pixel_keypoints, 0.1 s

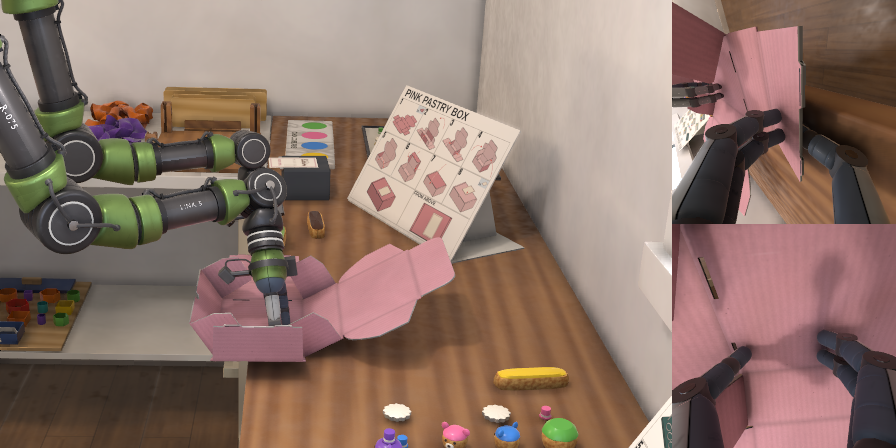R -97 182 1786, 12 91 39, -5 -38 92, 70, tips 0 -44 145, 12 43 147, -12 43 147. L -127 79 2051, 17 89 -42, 12 40 91, 1, tips 0 11 143, 12 -11 146, -12 -5 146. Base. Camera 1690, 3 -93 -36

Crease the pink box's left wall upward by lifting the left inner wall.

R431574503443689499442647506t500496500i500515501m500500500 L424476493436562499434559501t500486494i500515494m500514494 B500500500
